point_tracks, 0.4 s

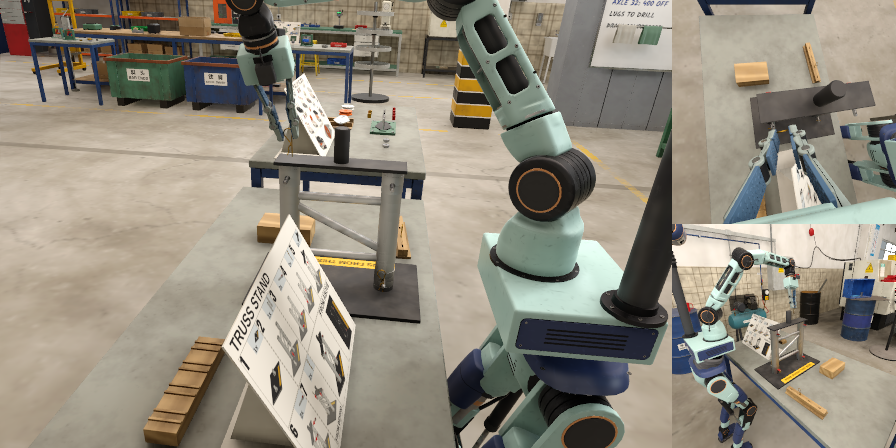R -104 -199 1014, 17 71 68, 98 -15 -9, 19. Base. Camera 671, 4 -91 -42
0: (270.1, 75.3, 0.932)
1: (276.1, 129.5, 1.016)
2: (294.4, 126.3, 1.012)
base: (0.000, 0.000, 0.000)

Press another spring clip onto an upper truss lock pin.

0: (262.7, 98.8, 0.959)
1: (273.9, 148.1, 1.044)
2: (282.9, 147.0, 1.041)
